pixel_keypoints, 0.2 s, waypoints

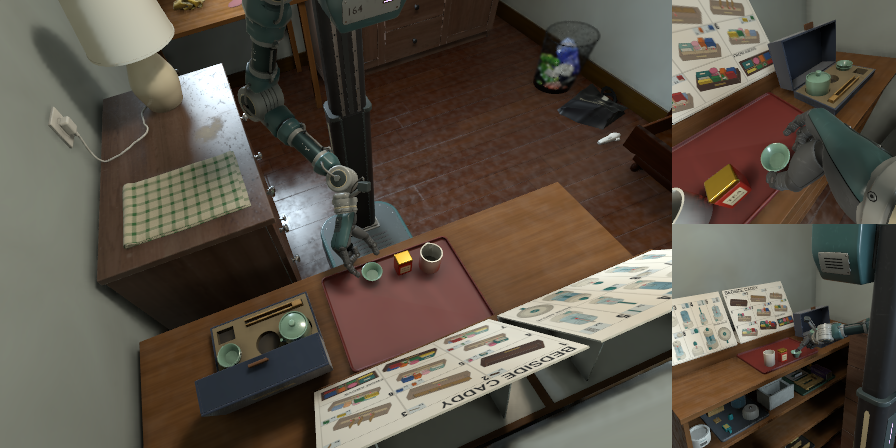R 77 99 955, 62 74 27, -64 67 -37, 43, tips 15 7 124, 15 86 126, 7 43 74, -10 41 66, -21 39 60. Base. Camera 902, -11 -57 -81

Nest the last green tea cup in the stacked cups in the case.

R500505500537541501520570498t500500500i500501500m500500499r500500499l500500500 B500500500
